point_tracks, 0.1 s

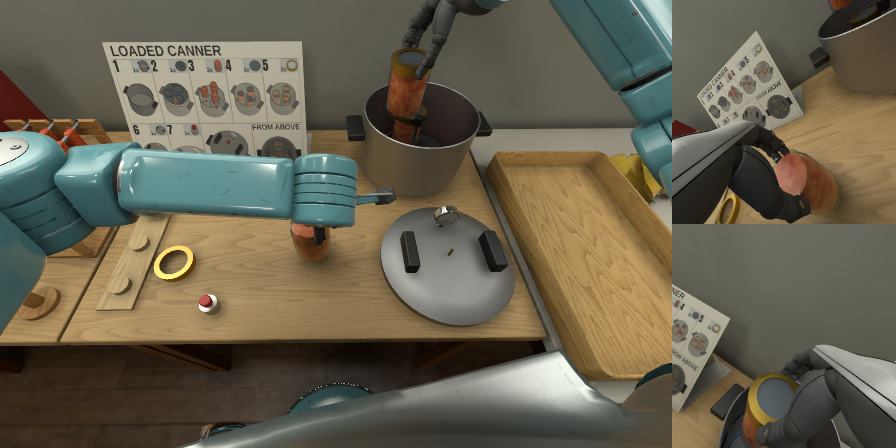R 143 -297 491, -33 55 76, -9 -83 56, 68, tips 15 5 124, 24 89 126, 6 88 125. L -49 -1 498, 0 57 82, 49 72 -50, 60, tips 15 -9 125, 24 -84 125, 6 -84 125. Base. Camera 1322, 0 -57 -82
0: (460.2, -25.6, 0.399)
1: (420.9, 70.3, 0.466)
2: (408.7, 46.2, 0.516)
3: (0.015, 0.005, 0.124)
4: (0.024, 0.089, 0.126)
5: (0.006, 0.088, 0.125)
10: (301.3, 175.4, 0.400)
11: (318.1, 238.7, 0.478)
12: (298.9, 207.3, 0.518)
13: (0.015, -0.009, 0.125)
14: (0.024, -0.084, 0.125)
15: (0.006, -0.084, 0.125)
base: (0.000, 0.000, 0.000)

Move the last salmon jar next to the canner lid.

0: (460.1, -27.1, 0.398)
1: (419.6, 67.1, 0.469)
2: (409.4, 47.0, 0.510)
3: (0.016, 0.029, 0.123)
4: (0.023, 0.078, 0.125)
5: (0.006, 0.076, 0.123)
10: (309.3, 182.9, 0.408)
11: (322.7, 240.4, 0.491)
12: (306.8, 215.0, 0.523)
13: (0.016, -0.033, 0.122)
14: (0.023, -0.072, 0.124)
15: (0.006, -0.072, 0.123)
